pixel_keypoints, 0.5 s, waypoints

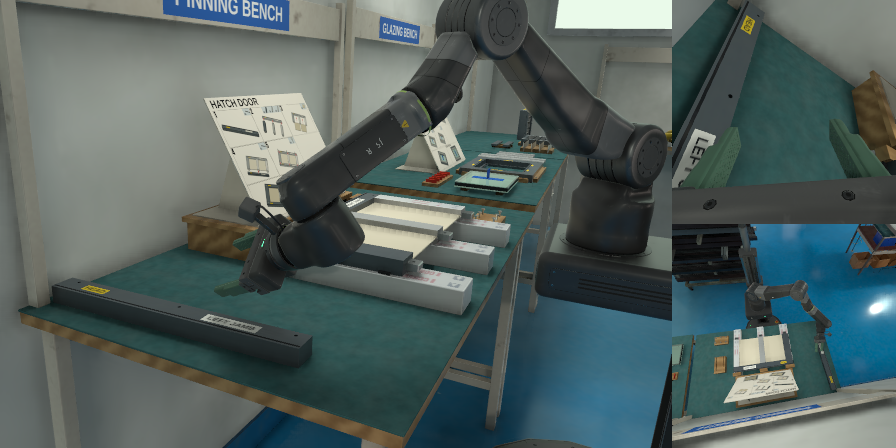R -167 69 896, -71 25 65, 23 -80 56, 79. Base. Camera 1202, 4 -96 -28

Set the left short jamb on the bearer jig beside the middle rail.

R404544503340621465377579500 B500500500
